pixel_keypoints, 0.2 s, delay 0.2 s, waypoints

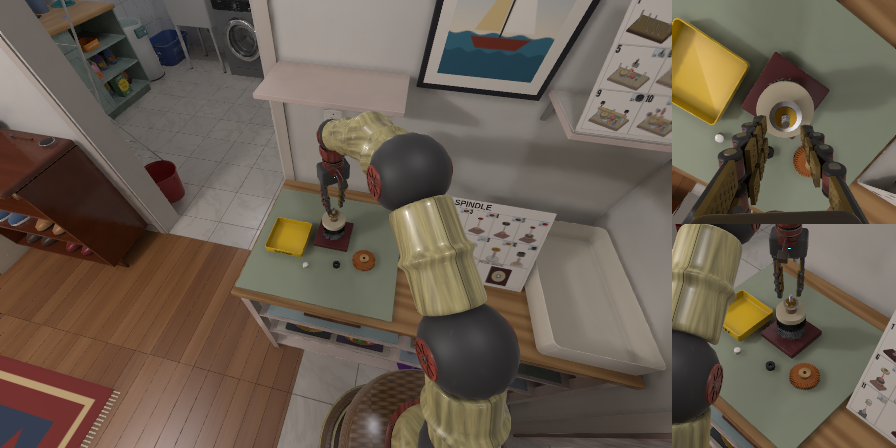R -7 -69 962, 1 61 79, 92 -31 24, 37. Camera 1768, 0 -60 -80

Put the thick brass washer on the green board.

R496429505489471506504463505
